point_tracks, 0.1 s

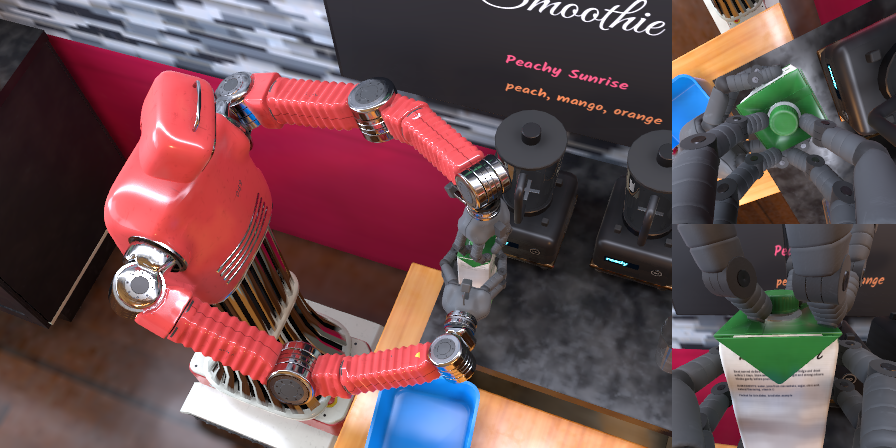R 285 60 1759, 29 -80 52, 95 17 -27, 60, tips 19 -40 146, 18 36 146, -18 36 146, -18 -40 146. L 284 43 1692, 15 49 86, 75 -62 22, 25, tips 18 20 147, 18 -21 147, -18 -9 147, -18 11 147. Camera 1757, -15 -49 -86
0: (464.7, 304.4, 1.696)
1: (458.1, 249.7, 1.769)
2: (497.6, 257.0, 1.748)
3: (0.019, -0.040, 0.146)
4: (0.018, 0.036, 0.146)
5: (-0.018, 0.036, 0.146)
6: (-0.018, -0.040, 0.146)
10: (482.6, 214.6, 1.588)
11: (491.3, 238.2, 1.697)
12: (474.4, 253.0, 1.687)
13: (0.018, 0.020, 0.147)
14: (0.018, -0.021, 0.147)
15: (-0.018, -0.009, 0.147)
16: (-0.018, 0.011, 0.147)

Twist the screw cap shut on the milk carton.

0: (464.3, 304.0, 1.694)
1: (461.3, 249.9, 1.766)
2: (493.7, 255.8, 1.748)
3: (0.019, -0.014, 0.141)
4: (0.016, -0.002, 0.133)
5: (-0.020, -0.002, 0.133)
6: (-0.020, 0.000, 0.133)
10: (482.1, 214.5, 1.588)
11: (490.6, 238.3, 1.696)
12: (474.4, 252.6, 1.687)
14: (0.018, -0.020, 0.147)
15: (-0.018, -0.005, 0.147)
16: (-0.018, 0.006, 0.147)
